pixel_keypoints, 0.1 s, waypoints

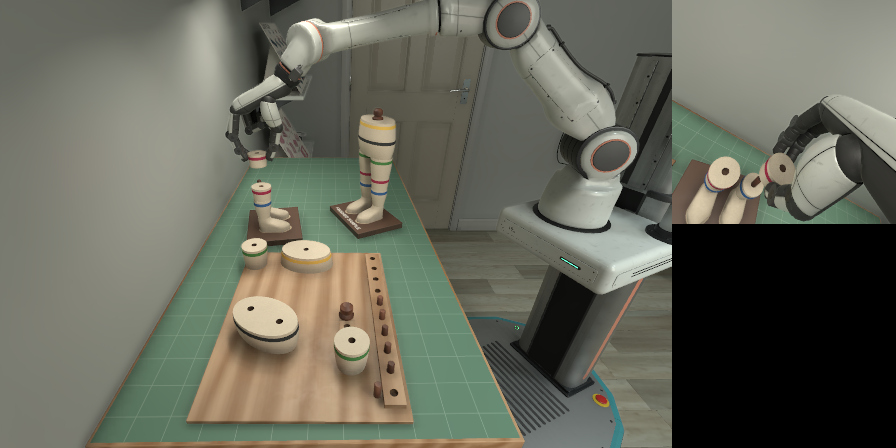R -204 -183 880, -4 87 50, -100 -6 2, 40, tips 21 34 176, 34 95 178, 9 95 178, -14 60 79, -31 60 72. Base. Camera 492, 1 -87 -50

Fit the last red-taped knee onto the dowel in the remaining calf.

R418335511430407510413405510t501518496i499492498m499490497r500500500l501500500 B500499500
